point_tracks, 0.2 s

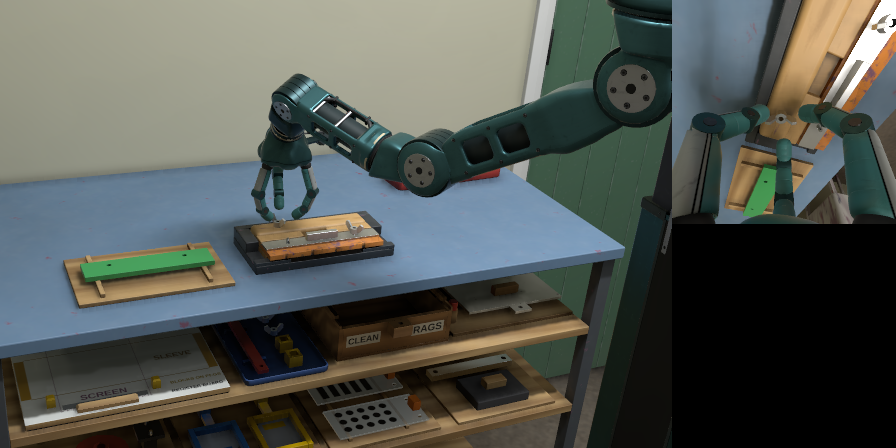R -98 -28 1668, -7 90 43, 24 43 -87, 40, tips 0 -27 152, 23 13 152, -27 15 153. Base. Camera 772, 7 -90 -43
0: (284.2, 145.8, 1.617)
1: (278.1, 201.0, 1.694)
2: (284.2, 214.7, 1.643)
3: (0.000, -0.027, 0.152)
4: (0.023, 0.013, 0.152)
5: (-0.027, 0.015, 0.153)
base: (0.000, 0.000, 0.000)

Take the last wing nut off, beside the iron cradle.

0: (310.3, 144.9, 1.617)
1: (302.1, 200.4, 1.693)
2: (310.8, 213.6, 1.643)
3: (0.000, -0.026, 0.152)
4: (0.024, 0.013, 0.152)
5: (-0.024, 0.014, 0.153)
